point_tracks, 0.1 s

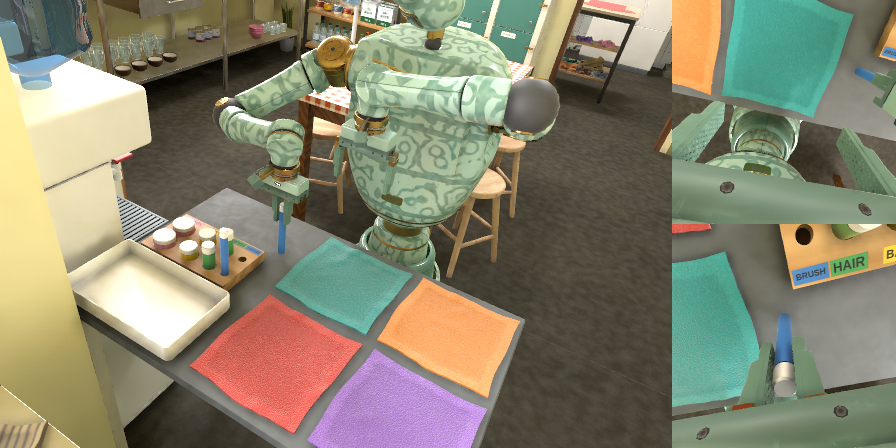R -131 -16 1190, -10 81 58, -86 -37 36, 17. L 56 -98 1074, -11 81 58, -86 -36 35, 110. Base. Camera 816, 11 -81 -58
0: (283.2, 173.7, 1.121)
1: (287.4, 219.4, 1.184)
2: (274.9, 213.9, 1.197)
10: (368.8, 127.8, 1.004)
11: (335.1, 168.4, 1.097)
12: (387.5, 188.2, 1.052)
base: (0.000, 0.000, 0.000)

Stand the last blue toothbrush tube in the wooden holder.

0: (283.5, 164.7, 1.107)
1: (287.1, 211.2, 1.170)
2: (275.7, 206.2, 1.182)
10: (368.8, 127.7, 1.005)
11: (335.1, 168.4, 1.097)
12: (387.4, 188.1, 1.052)
base: (0.000, 0.000, -0.001)
